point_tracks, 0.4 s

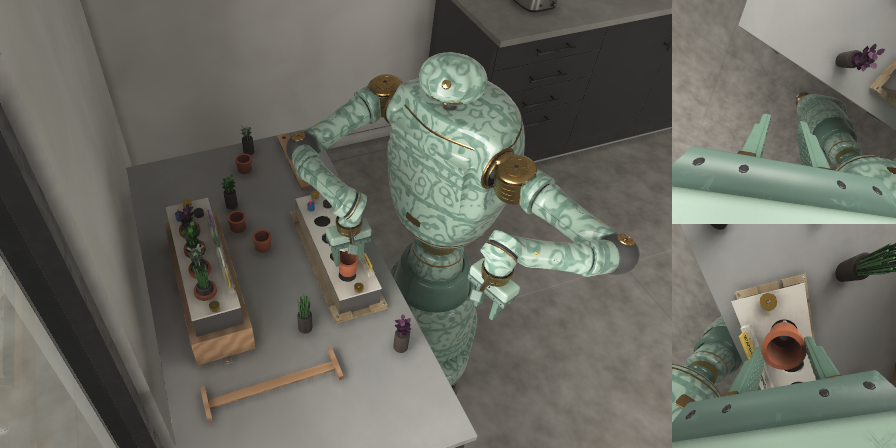R 33 94 1678, 0 69 73, -94 24 -23, 55. L 359 200 1463, 1 69 72, -60 -57 55, 38. Base. Camera 1438, 0 -69 -72
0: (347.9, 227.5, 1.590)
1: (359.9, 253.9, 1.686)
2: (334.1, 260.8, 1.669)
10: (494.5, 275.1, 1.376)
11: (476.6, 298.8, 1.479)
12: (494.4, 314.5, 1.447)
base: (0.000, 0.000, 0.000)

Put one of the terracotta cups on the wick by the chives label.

0: (347.4, 237.2, 1.621)
1: (357.6, 262.9, 1.716)
2: (335.6, 268.9, 1.701)
10: (494.5, 275.1, 1.376)
11: (476.6, 298.9, 1.479)
12: (494.4, 314.6, 1.447)
